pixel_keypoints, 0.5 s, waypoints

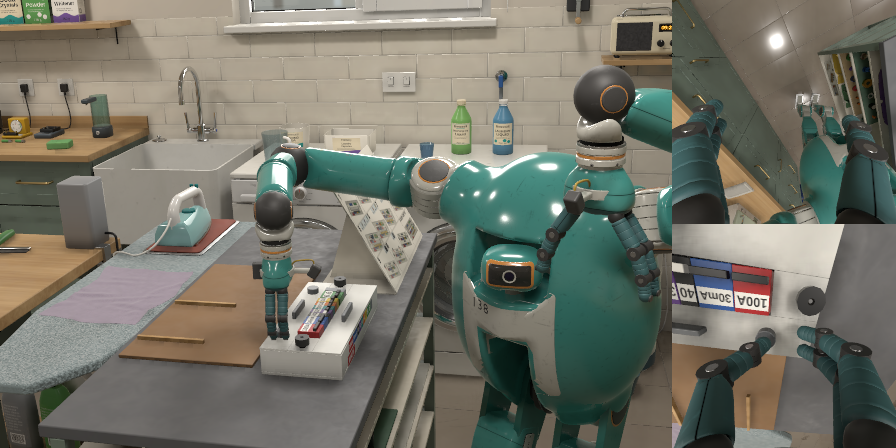R -106 198 1601, 4 95 31, -6 31 -95, 28, tips 0 -23 146, 12 22 147, -12 22 147. L 336 66 1083, 4 95 30, -73 -18 66, 126, tips 0 75 145, 12 -74 147, -12 -74 147. Base. Camera 1647, -5 -95 -30

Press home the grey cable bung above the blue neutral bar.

R441559499446638501443655497t500494501i500506500m500506500 L761439500706555500809591500 B500500500
